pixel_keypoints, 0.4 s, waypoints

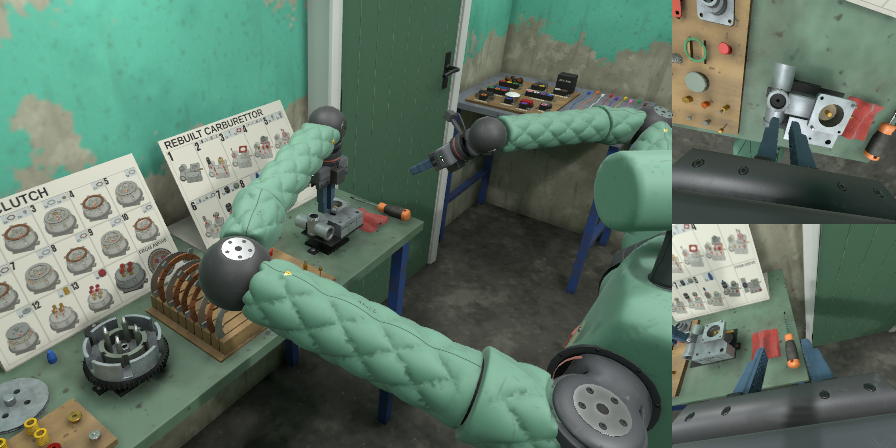R 222 -150 1436, -63 26 73, 62 -39 68, 48. L -25 -44 1349, -2 85 52, 61 -40 68, 15. Base. Camera 1626, 2 -86 -52

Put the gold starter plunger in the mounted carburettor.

R620388501577419501590407501 L468465440473529443463538442 B500500500
